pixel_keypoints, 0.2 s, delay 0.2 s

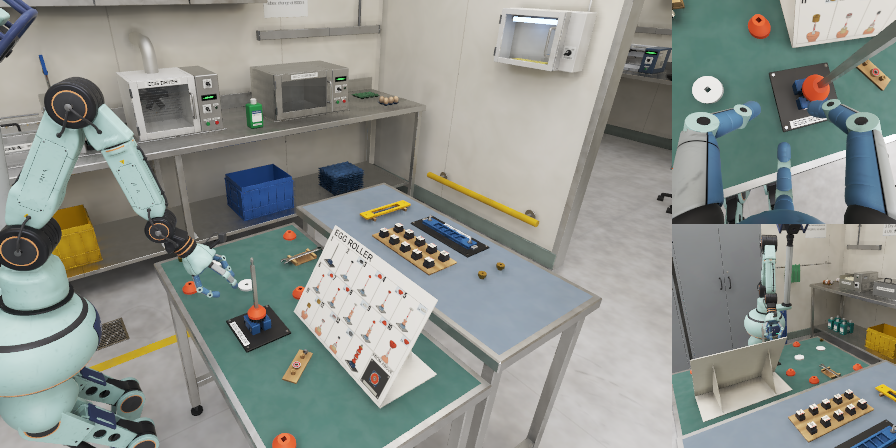R -317 173 1285, 57 67 47, -8 62 -78, 62, tips 0 -38 146, 34 19 146, -34 20 146. Base. Camera 902, 1 -88 -48

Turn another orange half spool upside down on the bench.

R354533533373567537376586541t500500500i500500500m501500500 B500500500
